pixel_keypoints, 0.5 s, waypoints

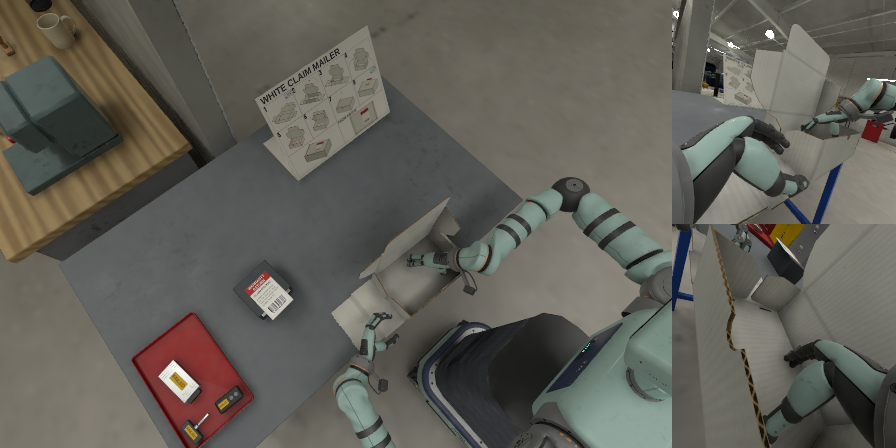R 269 132 1102, -4 35 94, -95 -29 7, 81, tips 13 -12 102, 18 89 104, 4 89 105. L 151 281 1006, 82 -25 52, 35 93 -10, 42, tips 13 -12 104, 17 -67 105, 3 -67 105. Base. Camera 1887, 0 -36 -93

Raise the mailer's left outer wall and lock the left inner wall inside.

R598549512603573510573559511t501507502i500500500m501490502 L525712482555687509547655489t500500500i500500500m500500500 B500500500
